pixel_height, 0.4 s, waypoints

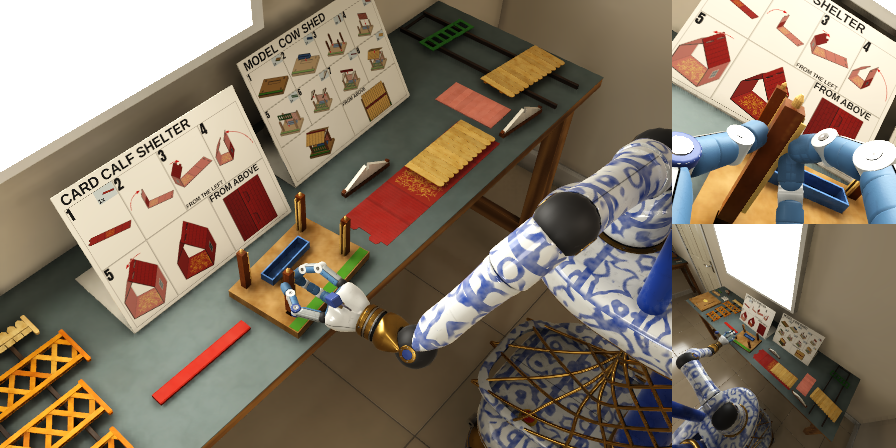R -73 1090 830, -83 0 56, 56 1 83, 11, tips 0 -20 146, 6 9 141, -5 9 142. Base. Camera 1207, 0 75 66, 100 0 0

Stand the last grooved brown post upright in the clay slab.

R293282108500500500489t500522488i486487489m515486488 B500500500
